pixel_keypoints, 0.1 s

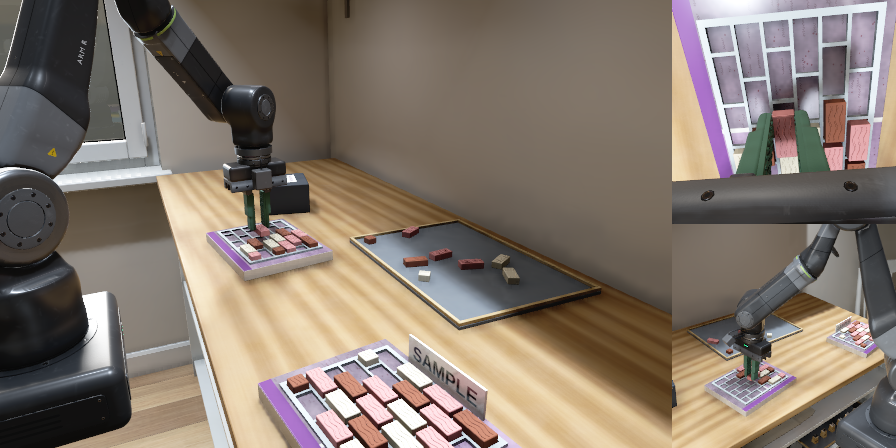R -152 -3 976, 1 94 34, 87 -18 47, 17. Base. Camera 370, -2 -95 -32

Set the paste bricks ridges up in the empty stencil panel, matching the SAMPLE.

R419410502418500506427498497 B500500500
